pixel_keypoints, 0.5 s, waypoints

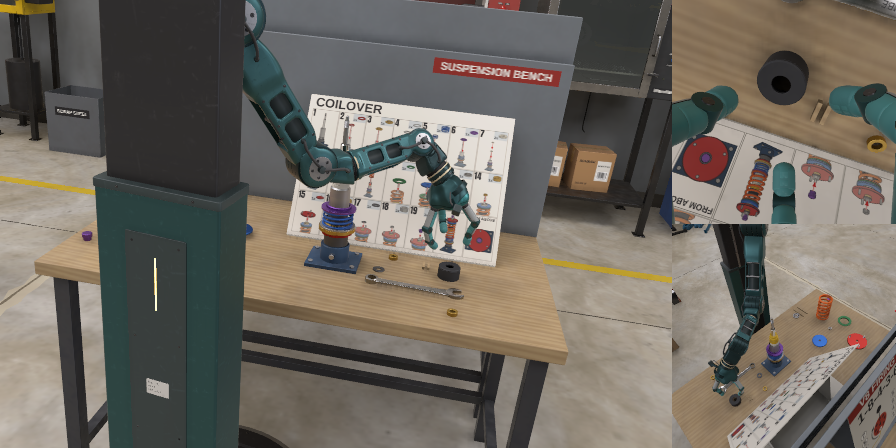R 269 31 1542, 10 87 48, -90 -13 42, 71, tips 0 -44 152, 38 22 152, -38 22 152. Base. Camera 692, 9 -92 -37

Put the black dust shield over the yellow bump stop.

R606488514627557513588548515t500500500i500501500m500501500 B500500500
